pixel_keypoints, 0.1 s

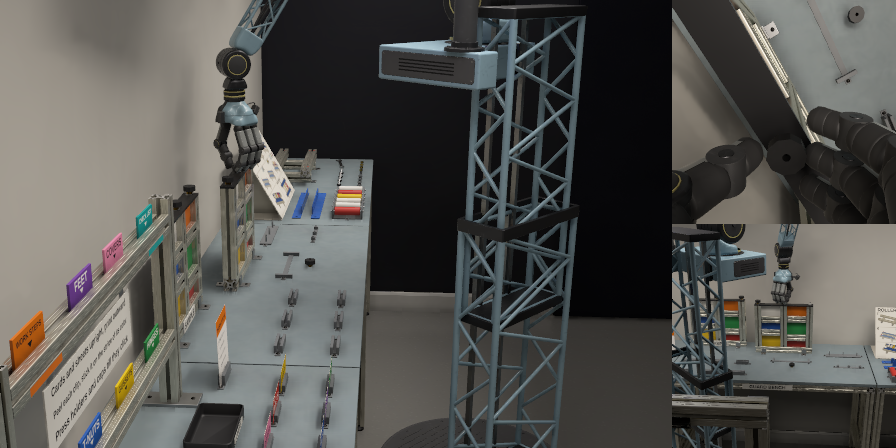R -282 -176 2398, 0 96 29, 81 17 -56, 32, tips 0 -29 176, 30 26 178, 0 26 179, -30 25 178. Base. Camera 1621, 1 -96 -28

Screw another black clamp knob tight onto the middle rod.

R398344500394405499406408501t500505500i500494500m500499500r500495500 B500500500
